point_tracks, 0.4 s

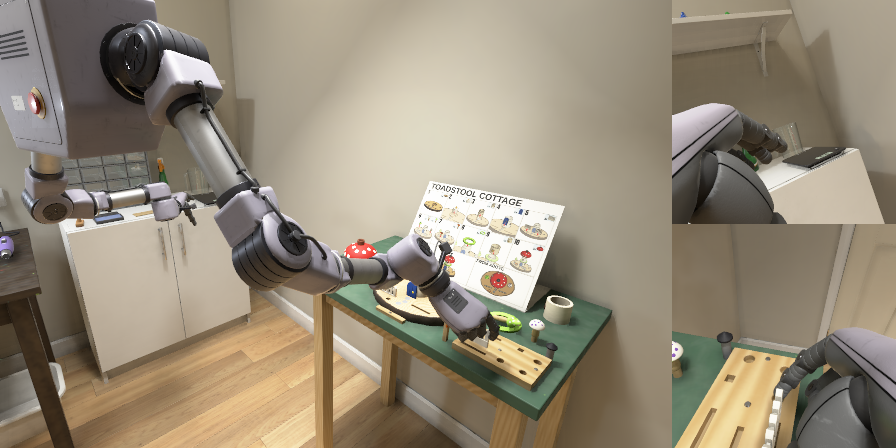R 298 227 766, 38 72 59, 58 31 -75, 33, tips 14 14 124, 23 79 125, 5 44 65, -12 41 57, -27 39 53. L -577 -53 1439, 11 44 89, 33 83 -45, 96, tips 15 12 123, 26 -105 124, 5 -106 125, -16 -106 122, -40 -102 103. Base. Camera 528, 1 -95 -33
0: (465.1, 295.7, 0.696)
1: (463.9, 322.8, 0.786)
2: (485.4, 336.1, 0.746)
3: (0.014, 0.014, 0.124)
4: (0.023, 0.079, 0.125)
5: (0.005, 0.044, 0.065)
6: (-0.012, 0.041, 0.057)
7: (-0.027, 0.039, 0.053)
10: (175.7, 194.5, 1.332)
11: (193.2, 221.7, 1.413)
12: (188.9, 198.1, 1.465)
13: (0.015, 0.012, 0.123)
14: (0.026, -0.105, 0.124)
15: (0.005, -0.106, 0.125)
16: (-0.016, -0.106, 0.122)
17: (-0.040, -0.102, 0.103)
base: (0.000, 0.000, 0.000)

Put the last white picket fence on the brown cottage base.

0: (465.1, 294.2, 0.695)
1: (466.7, 323.3, 0.780)
2: (482.2, 332.8, 0.751)
3: (0.017, 0.030, 0.122)
4: (0.022, 0.065, 0.123)
5: (0.005, 0.044, 0.063)
6: (-0.012, 0.042, 0.056)
7: (-0.027, 0.040, 0.051)
10: (175.8, 194.5, 1.332)
11: (193.2, 221.6, 1.413)
12: (188.9, 198.1, 1.465)
